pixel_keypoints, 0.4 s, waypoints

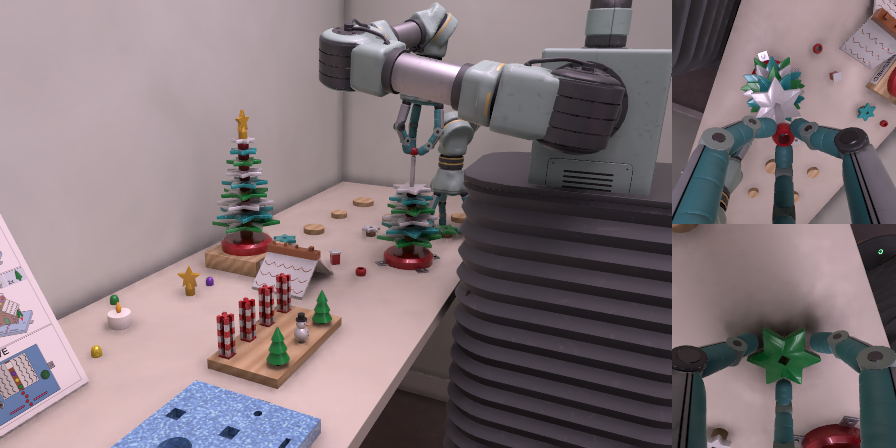R 276 6 1407, -1 95 30, 5 30 -95, 56, tips 0 -36 146, 31 18 146, -31 18 147. L 163 -160 1172, -13 95 27, -84 4 -55, 17, tips 0 15 147, 15 -8 146, -15 -9 147. Base. Camera 455, 1 -95 -30

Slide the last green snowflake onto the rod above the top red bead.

R612433501605496503612511498t500500500i500500500m500500500 L585306503573393506580393499t499493497i494503498m511507495 B500500500
